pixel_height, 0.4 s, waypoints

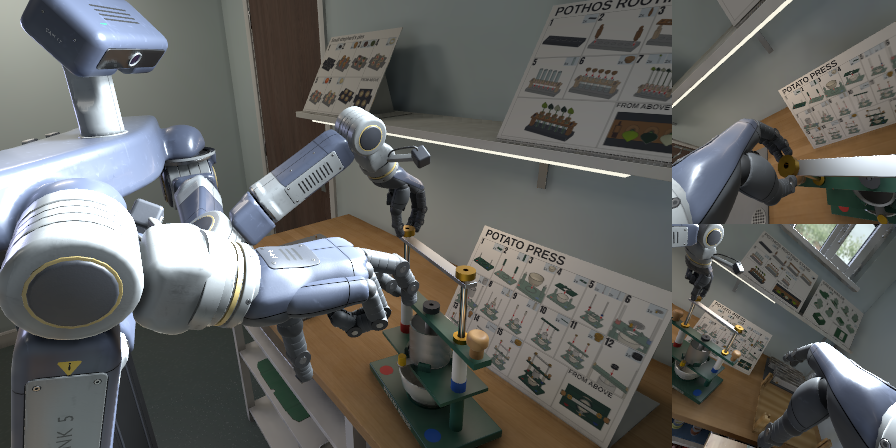R 3 235 329, 35 90 26, 81 -43 39, 96, tips 15 -12 123, 24 105 124, 7 106 126, -10 40 66, -21 39 60. L 123 319 772, 0 100 -1, -69 0 -72, 24, tips 14 -27 124, 24 -66 125, 6 -66 124, -10 -41 60, -21 -40 55. Base. Camera 675, -2 37 93, 100 6 0

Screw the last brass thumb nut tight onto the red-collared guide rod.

R352328440500500500499t500500500i500500500m500500500r500500499l500500500 L406227354500597501485t503489498i500504499m500502499r500499497l500500497 B500500500
